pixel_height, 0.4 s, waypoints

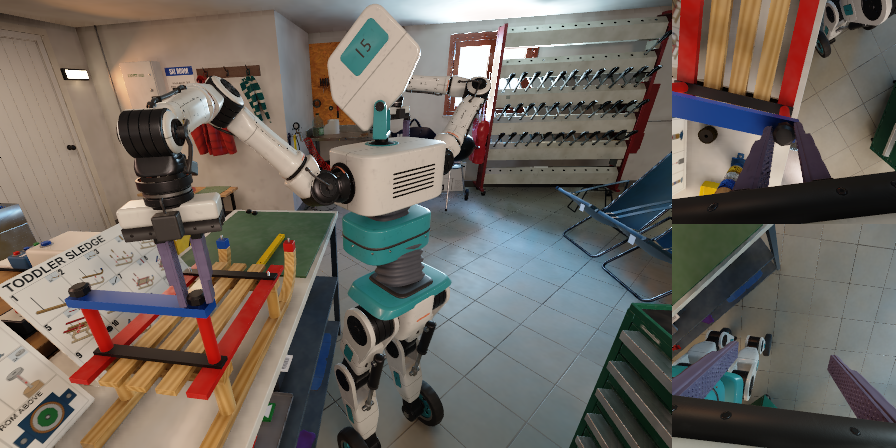R 234 236 1318, 0 100 0, 82 0 57, 128. L -243 300 415, 0 100 0, 98 0 21, 29. Base. Camera 602, -2 40 92, 100 4 0

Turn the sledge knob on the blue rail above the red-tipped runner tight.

R392147366 L196294302500499500510
